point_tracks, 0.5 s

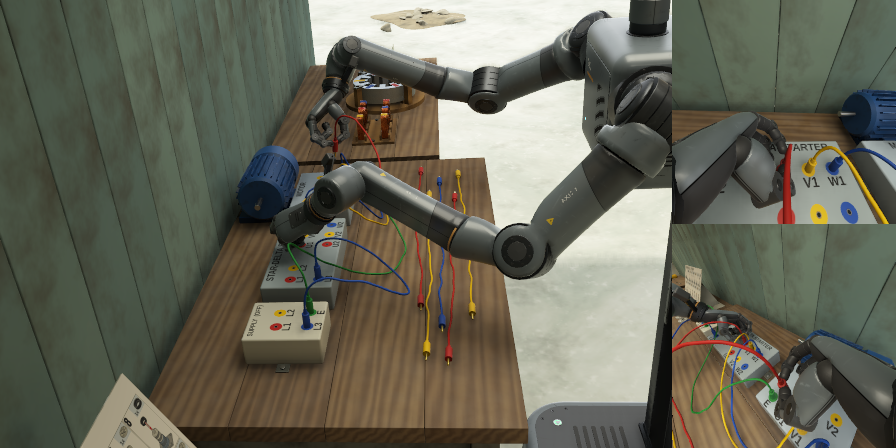R -3 -181 1717, 38 92 -11, -91 36 -20, 0, tips 17 34 108, 25 56 110, 6 45 63, -14 44 56. L -78 22 1545, 12 37 92, 97 -25 -2, 5, tips 17 -31 108, 25 -62 109, 6 -44 75, -13 -40 66. Base. Camera 814, -10 -88 -47
0: (314.2, 98.4, 1.731)
1: (337.9, 143.4, 1.719)
2: (329.9, 146.3, 1.715)
3: (0.017, 0.034, 0.108)
4: (0.025, 0.056, 0.110)
5: (0.006, 0.045, 0.063)
6: (-0.014, 0.044, 0.056)
10: (287.6, 211.3, 1.435)
11: (303.6, 231.9, 1.545)
12: (292.0, 234.9, 1.546)
13: (0.017, -0.031, 0.108)
14: (0.025, -0.062, 0.109)
15: (0.006, -0.044, 0.075)
16: (-0.013, -0.040, 0.066)
base: (0.000, 0.000, 0.000)

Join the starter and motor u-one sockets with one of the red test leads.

0: (316.8, 127.7, 1.768)
1: (340.7, 171.1, 1.751)
2: (332.8, 174.1, 1.747)
3: (0.022, 0.057, 0.095)
4: (0.023, 0.034, 0.092)
5: (0.006, 0.046, 0.062)
6: (-0.014, 0.043, 0.056)
10: (287.7, 211.3, 1.435)
11: (303.7, 231.8, 1.545)
12: (292.0, 234.9, 1.545)
15: (0.006, -0.043, 0.075)
